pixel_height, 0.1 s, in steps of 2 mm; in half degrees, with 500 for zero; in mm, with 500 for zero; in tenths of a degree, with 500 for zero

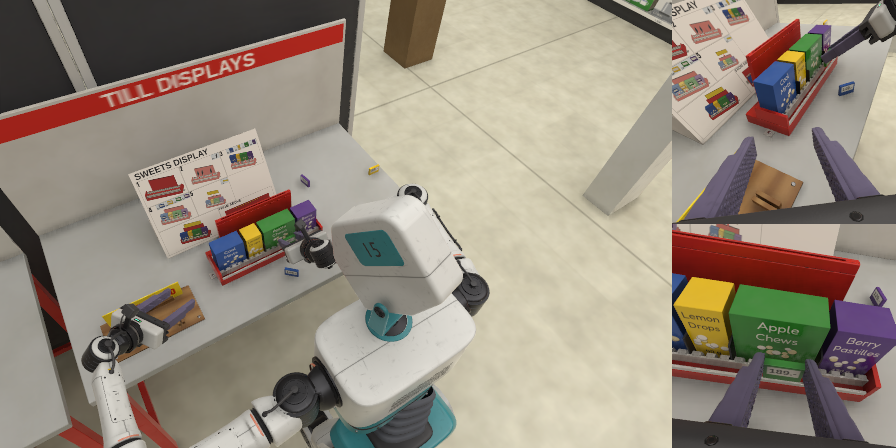R -90 1154 832, -41 65 64, 84 0 54, 45. L -365 1078 571, 35 51 79, 92 0 -40, 65. Base. Camera 2108, 4 79 61, 100 -5 0

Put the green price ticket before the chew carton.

R284239471500499501487 L177298515500500500500 B500500500
